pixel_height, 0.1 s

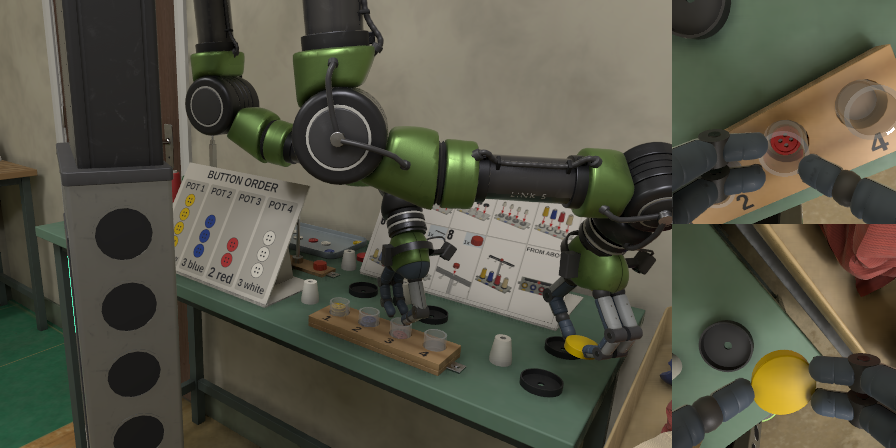R 331 337 638, 2 100 -4, 30 -4 -95, 33, tips 0 -27 129, 12 24 131, -12 24 130. L 119 386 807, -2 100 5, 30 6 -95, 19, tips 0 18 128, 12 -18 131, -12 -18 131. Base. Camera 429, 1 27 96, 100 -3 0

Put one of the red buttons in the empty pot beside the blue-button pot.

R581347093500500500485t500505498i500495498m500495497 L397311051500500500504t500502501i500499500m500499500 B500500500
